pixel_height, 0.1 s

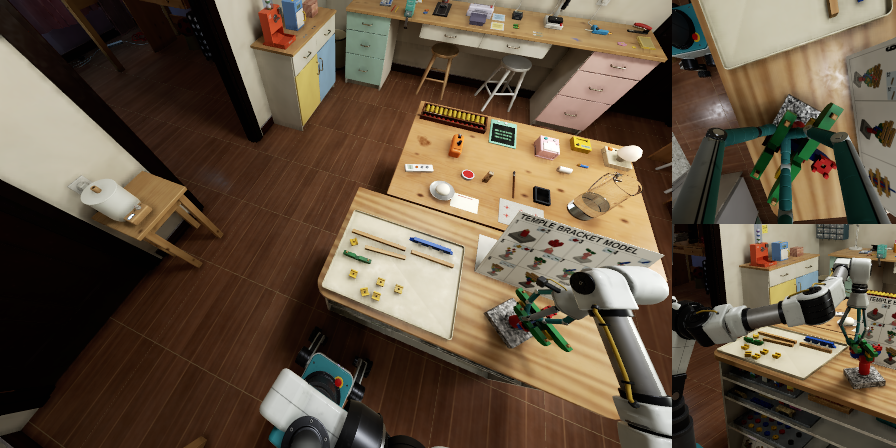R 604 771 87, -4 99 -10, 93 8 37, 10, tips 0 -19 199, 6 6 197, -4 5 198. Base. Camera 933, -1 88 48, 100 1 0

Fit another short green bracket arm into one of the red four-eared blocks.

R526315159500500500490t500509498i495495497m506492496 B500500500
